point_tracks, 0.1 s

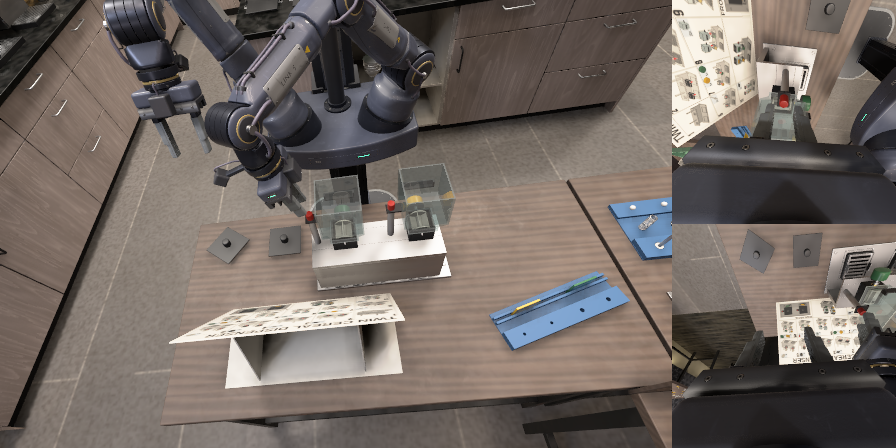R -294 -153 668, 14 80 58, 99 -12 -7, 56. L -76 -41 692, 38 50 78, -7 -82 57, 26. Base. Camera 832, -13 -55 -83
0: (163.3, 85.7, 0.598)
1: (171.6, 150.1, 0.671)
2: (207.7, 144.9, 0.665)
10: (268.1, 167.0, 0.599)
11: (298.8, 194.9, 0.705)
12: (298.9, 212.3, 0.679)
base: (0.000, 0.000, 0.000)

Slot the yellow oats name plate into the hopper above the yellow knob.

0: (163.1, 85.7, 0.598)
1: (171.5, 150.1, 0.671)
2: (207.6, 144.9, 0.665)
10: (266.7, 156.2, 0.560)
11: (299.4, 186.9, 0.667)
12: (298.0, 205.6, 0.642)
